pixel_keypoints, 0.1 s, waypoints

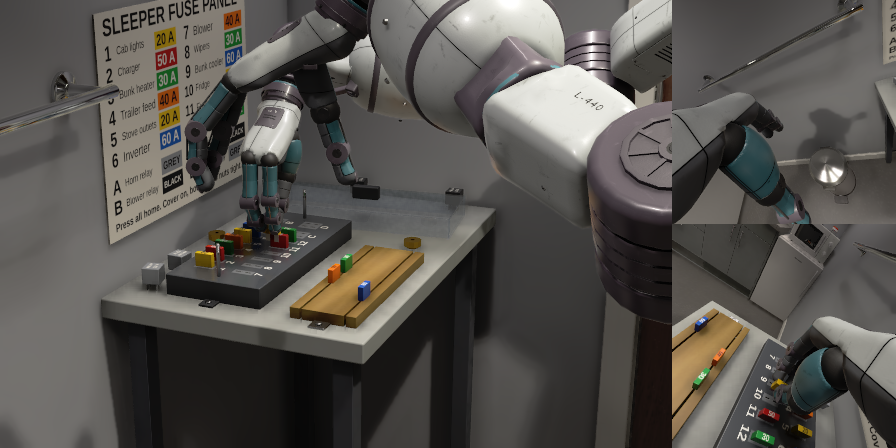R -94 -8 1626, -2 97 26, -42 22 -88, 2, tips 22 47 153, 34 70 154, 9 69 155. L -62 -56 1153, 0 95 31, 100 -1 1, 119, tips 21 13 152, 30 -130 154, 6 -130 154. Base. Camera 1408, -1 -95 -31

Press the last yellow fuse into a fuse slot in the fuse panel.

R434381505437500503430504506t503525490i498489496m499487494 L437244500507416500373418500 B500501500
